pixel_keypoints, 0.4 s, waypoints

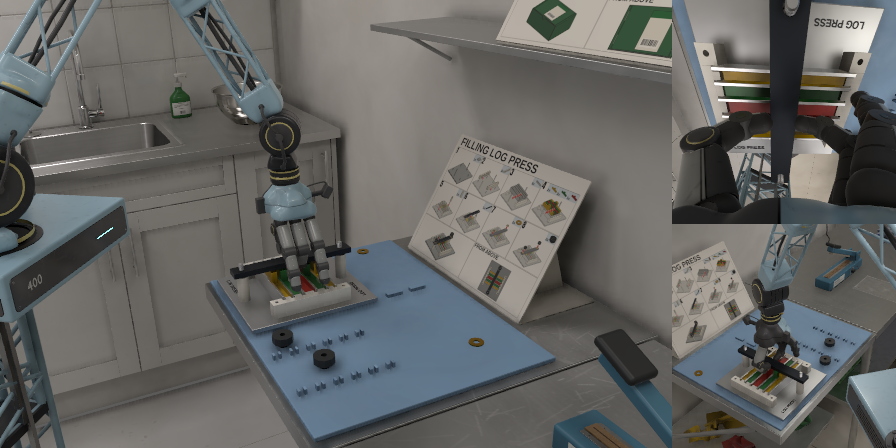R -91 79 1435, 6 94 35, 42 29 -86, 25, tips 0 -26 157, 30 95 176, 0 22 159, -30 95 177. Camera 1489, -4 -93 -37

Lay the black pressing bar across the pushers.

R451476500453552496459560504t500509496i500500500m500484492r500500500
